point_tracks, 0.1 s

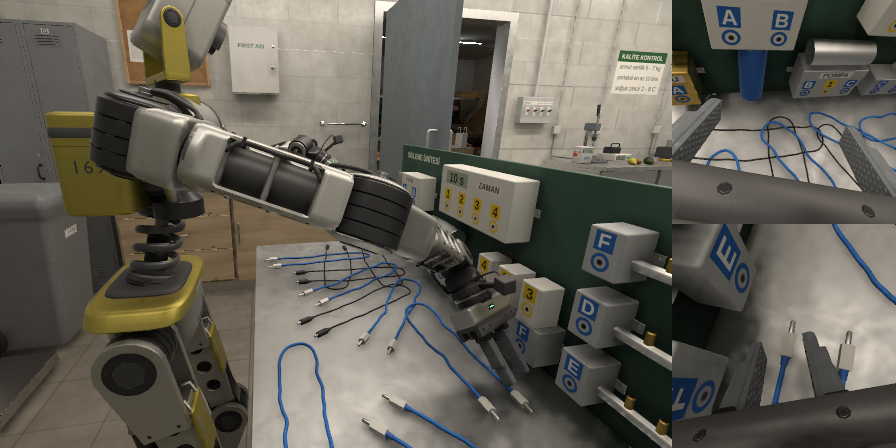R 294 244 571, 40 87 -29, -79 16 -59, 35. L 66 -107 1032, 82 57 7, -12 28 -95, 110. Base. Camera 445, 1 -96 -29
0: (474.9, 302.3, 0.606)
1: (520.2, 363.3, 0.587)
2: (504.0, 377.1, 0.555)
10: (324.4, 163.9, 1.024)
11: (355.9, 191.6, 0.970)
12: (358.3, 183.6, 1.094)
base: (0.000, 0.000, 0.000)

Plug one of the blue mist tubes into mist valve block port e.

0: (477.6, 317.1, 0.604)
1: (523.3, 378.1, 0.587)
2: (508.2, 393.3, 0.553)
10: (324.4, 164.0, 1.023)
11: (355.9, 191.6, 0.970)
12: (358.3, 183.7, 1.094)
